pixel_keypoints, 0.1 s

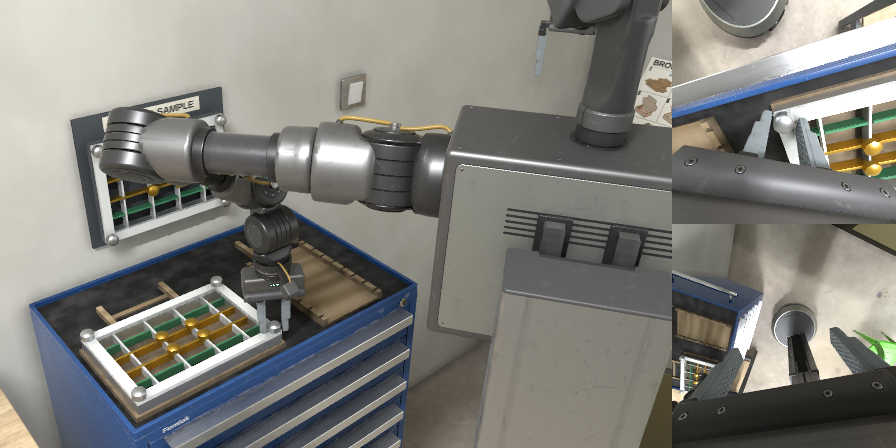R 427 -274 1237, -3 87 49, 96 15 -22, 110. L -118 190 1301, -3 87 49, -98 8 -20, 31. Base. Camera 850, 3 -87 -49

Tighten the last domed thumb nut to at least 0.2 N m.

R748170500 L436569500424650500451646500 B500500500
